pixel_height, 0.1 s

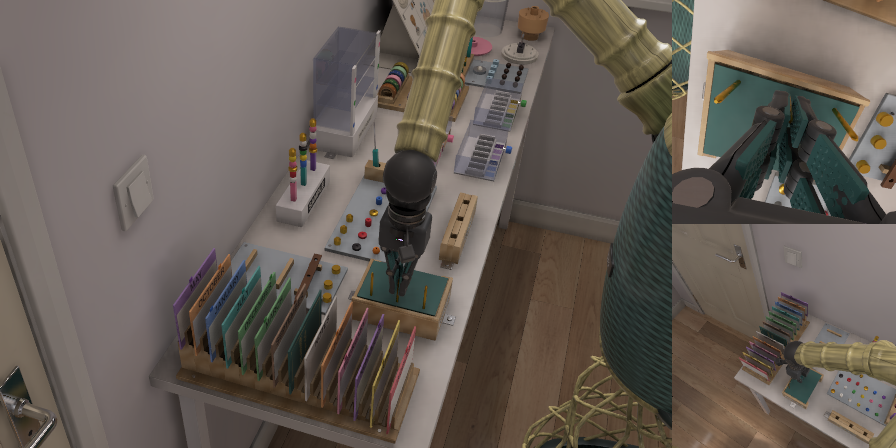R 130 992 1047, 0 100 0, -94 0 33, 4. Base. Camera 1091, 1 64 77, 100 -1 0

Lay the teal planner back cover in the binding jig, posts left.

R400280099500500500496 B500500500
